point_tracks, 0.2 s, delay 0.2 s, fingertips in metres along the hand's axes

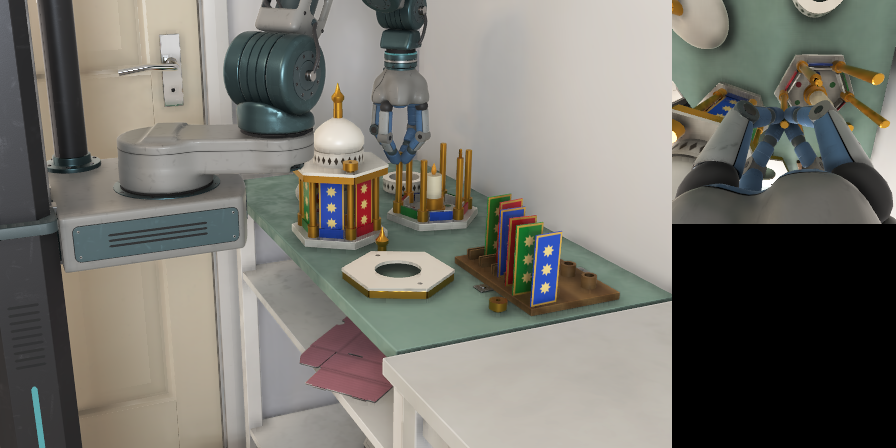R 117 -130 1652, 1 95 32, 81 18 -56, 6, tips 0 -13 156, 13 0 157, 0 13 157, -12 0 157. Base. Camera 1304, -1 -95 -33
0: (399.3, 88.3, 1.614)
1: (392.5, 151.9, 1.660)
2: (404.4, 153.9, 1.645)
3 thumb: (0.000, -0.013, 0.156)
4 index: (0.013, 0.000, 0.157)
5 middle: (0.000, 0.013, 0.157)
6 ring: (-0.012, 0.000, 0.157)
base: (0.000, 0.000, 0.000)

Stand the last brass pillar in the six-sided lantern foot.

0: (399.3, 90.2, 1.615)
1: (393.8, 153.9, 1.659)
2: (402.9, 155.4, 1.648)
3 thumb: (0.000, -0.014, 0.156)
4 index: (0.014, 0.000, 0.157)
5 middle: (0.000, 0.013, 0.158)
6 ring: (-0.013, 0.000, 0.157)
